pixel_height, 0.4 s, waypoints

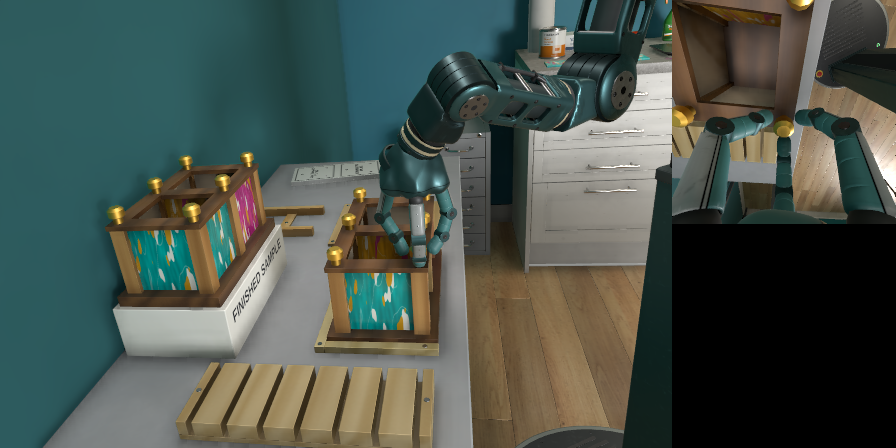R 78 367 714, 0 100 0, 82 0 -57, 31, tips 0 -24 153, 21 12 153, -20 12 152. Base. Camera 525, -4 40 91, 99 11 0

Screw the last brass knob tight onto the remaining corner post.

R417248158500424500490t500506500i496497500m504498500 B500500500
